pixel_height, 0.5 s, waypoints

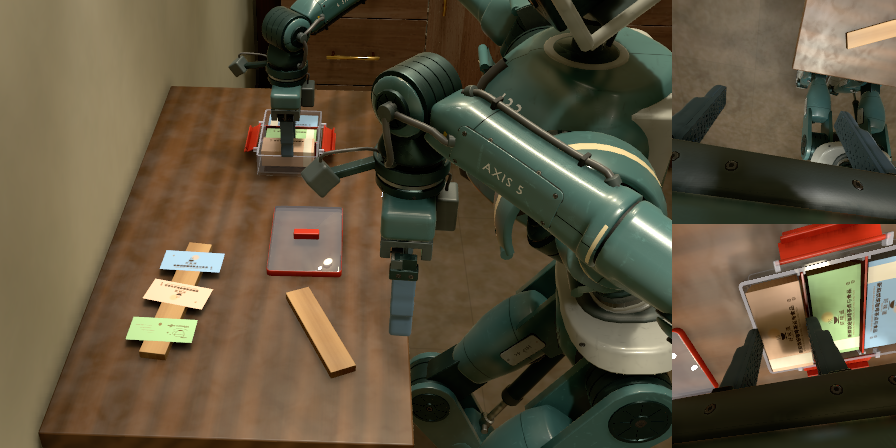R -71 795 1302, 0 100 1, 3 -1 100, 45. L 74 567 664, 0 100 0, 9 0 100, 110. Base. Camera 849, 1 60 80, 100 -1 0

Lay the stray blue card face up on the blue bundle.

R287139057499502499515 B500500500
